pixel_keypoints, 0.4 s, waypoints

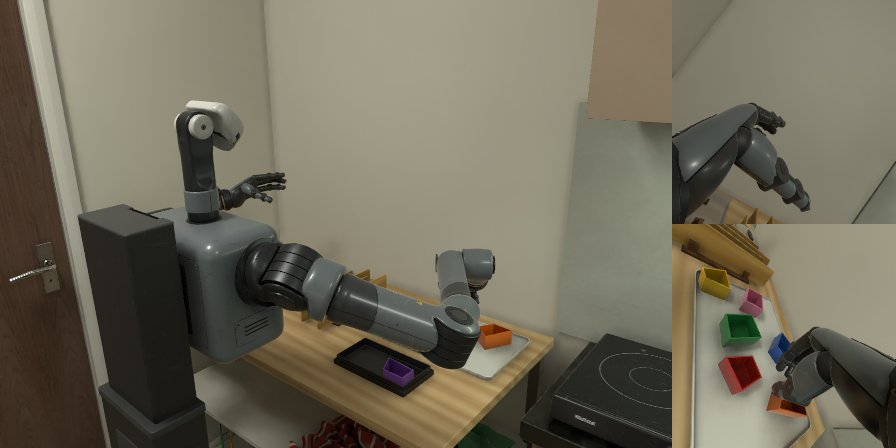R 341 239 1448, 17 92 35, -6 -35 94, 16, tips 16 31 124, 25 63 125, 6 63 125, -13 40 67. L -184 -106 1653, 97 12 -21, -24 59 -77, 96, tips 17 13 122, 29 -106 123, 6 -107 125, -18 -107 121. Base. Camera 795, -3 -95 -31

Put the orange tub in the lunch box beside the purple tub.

R634573525647632529640623527t500500500i500501500m500499500r500500500 L402440500 B500500500
